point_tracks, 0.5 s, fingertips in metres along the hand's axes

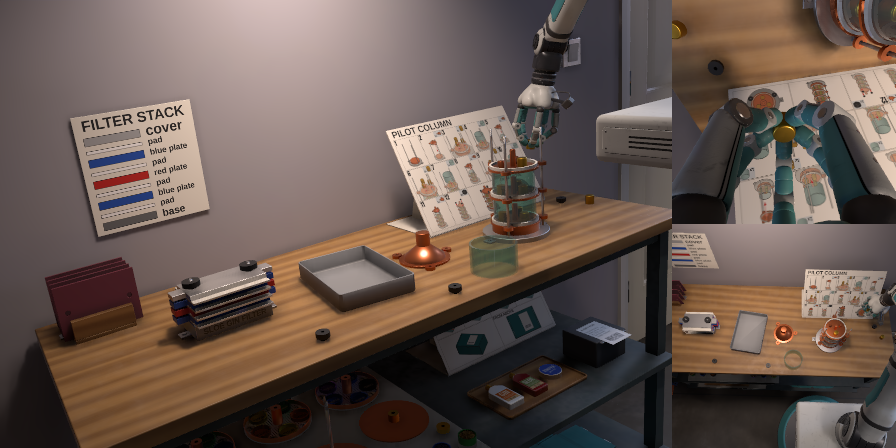R 515 -218 1676, -10 94 32, -88 -23 41, 16, tips 0 -17 145, 15 -5 145, 9 13 145, -9 13 145, -15 -5 146. Base. Camera 515, -12 -95 -28
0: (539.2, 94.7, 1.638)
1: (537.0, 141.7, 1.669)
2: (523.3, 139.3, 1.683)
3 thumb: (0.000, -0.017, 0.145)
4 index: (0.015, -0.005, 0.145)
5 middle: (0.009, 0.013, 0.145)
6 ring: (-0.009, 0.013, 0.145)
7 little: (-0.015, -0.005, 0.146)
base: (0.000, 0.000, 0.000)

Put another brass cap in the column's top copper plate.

0: (523.0, 72.5, 1.536)
1: (524.3, 122.4, 1.568)
2: (515.2, 122.2, 1.574)
3 thumb: (0.000, 0.001, 0.134)
4 index: (-0.007, 0.004, 0.129)
5 middle: (-0.005, -0.005, 0.130)
6 ring: (0.003, -0.006, 0.130)
7 little: (0.011, 0.000, 0.128)
